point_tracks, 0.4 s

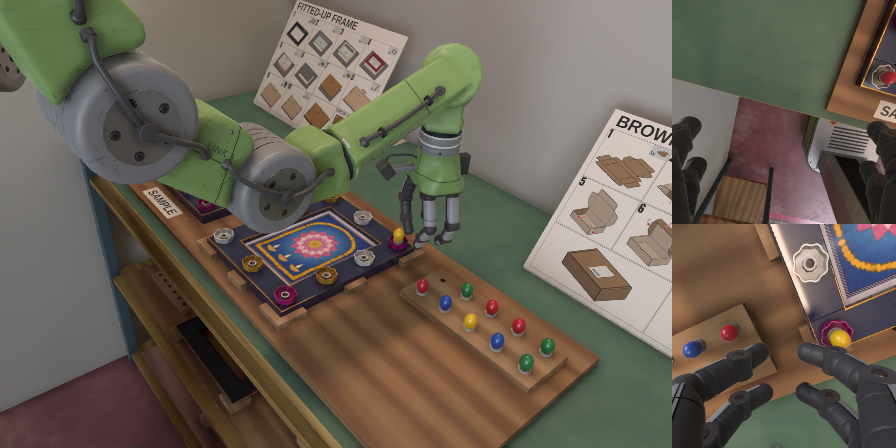R 141 14 860, -4 83 56, -28 -55 79, 22, tips 19 -19 147, 18 19 146, -18 17 146, -18 -17 146. L -495 -260 1083, -5 83 56, 80 37 -48, 126, tips 18 74 147, 18 -74 147, -18 -74 147, -18 74 147. Base. Camera 584, 5 -83 -56
0: (434.4, 165.0, 0.793)
1: (428.9, 239.3, 0.844)
2: (418.1, 224.4, 0.877)
3: (0.019, -0.019, 0.147)
4: (0.018, 0.019, 0.146)
5: (-0.018, 0.017, 0.146)
6: (-0.018, -0.017, 0.146)
10: (74.8, 32.1, 1.015)
11: (110.0, 103.0, 1.047)
12: (67.9, 84.5, 1.118)
13: (0.018, 0.074, 0.147)
14: (0.018, -0.074, 0.147)
15: (-0.018, -0.074, 0.147)
16: (-0.018, 0.074, 0.147)
base: (0.000, 0.000, 0.000)

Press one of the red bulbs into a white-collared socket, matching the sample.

0: (448.4, 193.5, 0.756)
1: (442.0, 270.1, 0.806)
2: (429.8, 252.7, 0.841)
3: (0.019, -0.020, 0.147)
4: (0.018, 0.020, 0.147)
5: (-0.018, 0.019, 0.146)
6: (-0.018, -0.019, 0.147)
10: (74.7, 32.1, 1.015)
11: (109.9, 103.1, 1.047)
12: (67.8, 84.6, 1.117)
